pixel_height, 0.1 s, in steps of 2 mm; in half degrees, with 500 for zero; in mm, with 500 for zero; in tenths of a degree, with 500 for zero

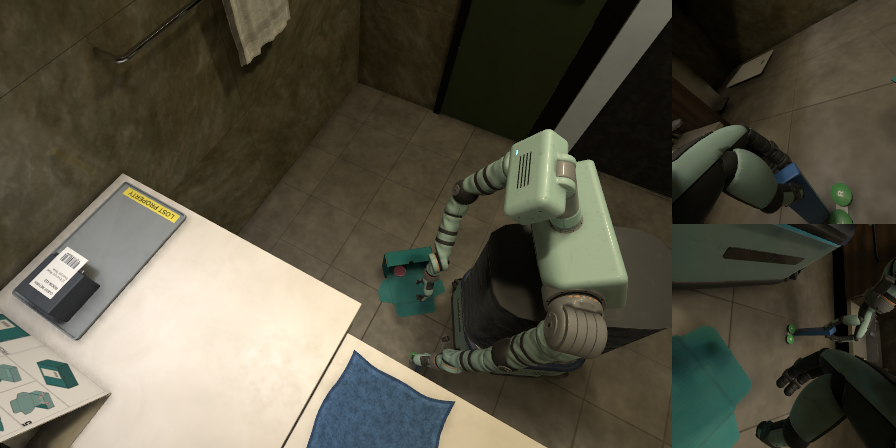R 309 1558 560, -38 88 28, 8 33 -94, 40, tips 12 13 104, 18 66 105, 4 66 105. L 292 1627 297, 6 98 21, 99 -8 7, 10, tips 12 -27 104, 18 -49 105, 3 -50 105. Base. Camera 1757, -2 87 49, 100 2 0

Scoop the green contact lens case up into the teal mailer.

R418287106482503499501t500500500i500500500m500500500 L419356065500500500490t502478491i499514494m501507497 B500500500
